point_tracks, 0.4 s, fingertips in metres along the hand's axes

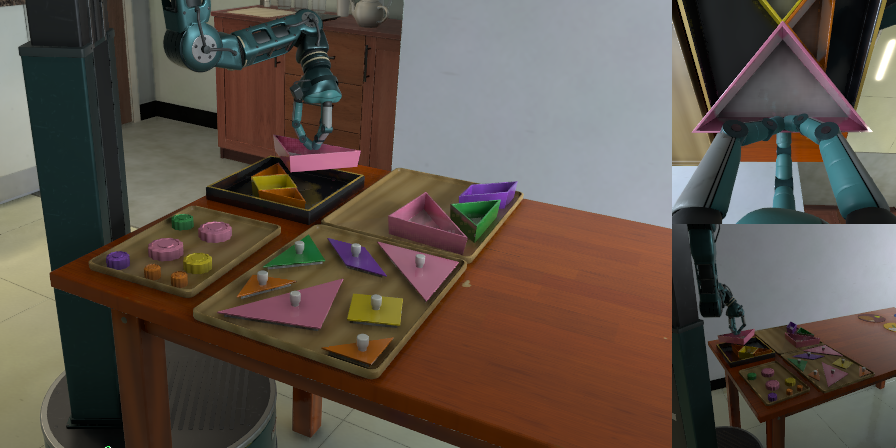R -47 -173 1513, -8 94 33, -54 -32 78, 0, tips 0 -7 149, 6 3 151, -9 5 152. Base. Camera 530, 4 -91 -40
0: (317.1, 86.3, 1.473)
1: (315.4, 143.5, 1.505)
2: (310.6, 141.4, 1.521)
3 thumb: (0.000, -0.007, 0.149)
4 index: (0.006, 0.003, 0.151)
5 middle: (-0.009, 0.005, 0.152)
base: (0.000, 0.000, 0.000)

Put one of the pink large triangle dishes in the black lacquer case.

0: (317.4, 91.3, 1.477)
1: (317.4, 149.3, 1.500)
2: (308.3, 145.2, 1.530)
3 thumb: (0.000, 0.008, 0.139)
4 index: (-0.019, -0.011, 0.131)
5 middle: (0.018, -0.010, 0.131)
